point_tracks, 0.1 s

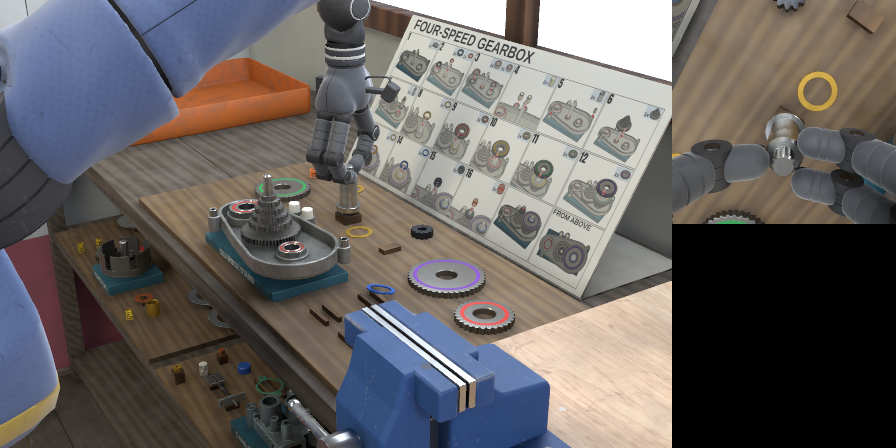R 18 -75 1442, 2 92 40, -52 35 -78, 16, tips 0 -21 159, 15 18 161, -15 16 160. Base. Camera 597, -2 -92 -40
0: (345.2, 99.8, 1.394)
1: (352.6, 171.2, 1.456)
2: (340.8, 178.5, 1.428)
3: (0.000, -0.021, 0.159)
4: (0.015, 0.018, 0.161)
5: (-0.015, 0.016, 0.160)
base: (0.000, 0.000, 0.000)

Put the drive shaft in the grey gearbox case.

0: (345.5, 98.1, 1.393)
1: (350.5, 171.1, 1.449)
2: (343.5, 175.4, 1.432)
3: (0.000, -0.009, 0.152)
4: (0.015, 0.007, 0.155)
5: (-0.015, 0.007, 0.155)
